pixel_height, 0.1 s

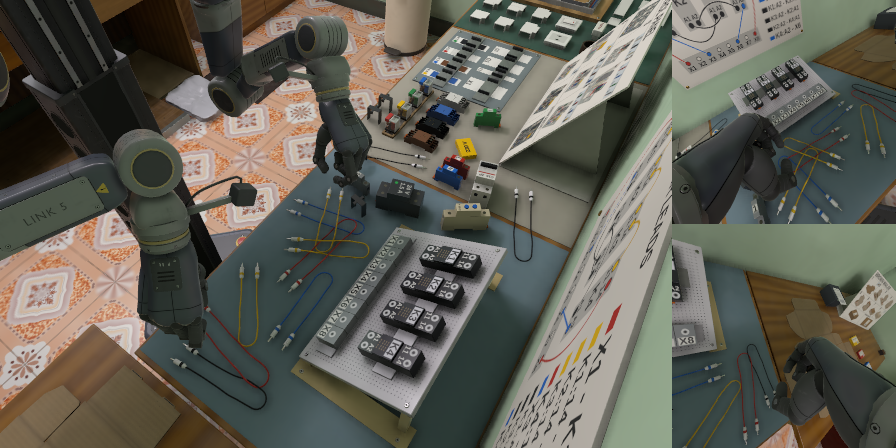R -215 578 273, -6 99 13, 9 13 -99, 6, tips 18 32 107, 18 63 107, 6 43 75, -10 41 66, -22 39 60. L -38 605 548, -28 93 -23, -64 0 77, 9, tips 18 -30 106, 18 -64 107, 6 -43 74, -10 -40 66, -22 -39 60. Base. Camera 734, -4 80 59, 100 5 0

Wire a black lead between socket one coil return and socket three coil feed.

R201328136497516506499t500499499i500500500m499500500r500500500l500500500 L329178129500500500501t500500500i500499500m500500500r500500500l500500500 B500500500
